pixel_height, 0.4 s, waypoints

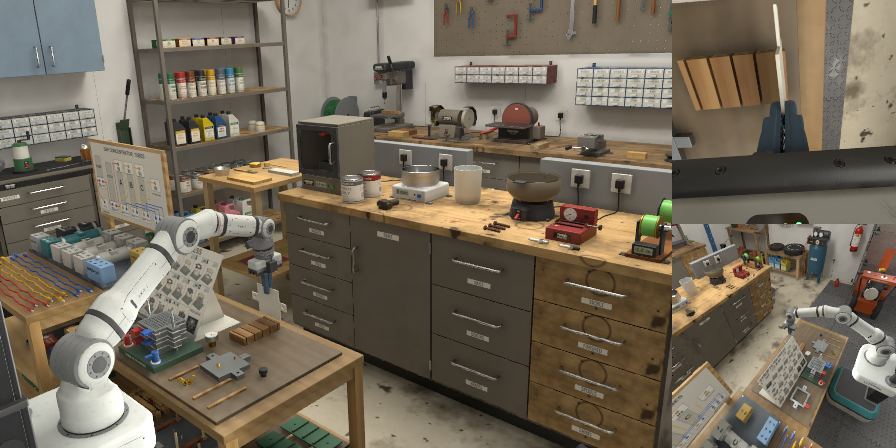R -267 803 1909, 1 100 3, 69 -3 72, 2. Base. Camera 954, -1 29 96, 100 5 0

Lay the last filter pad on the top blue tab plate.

R265276199502508490499 B500500500
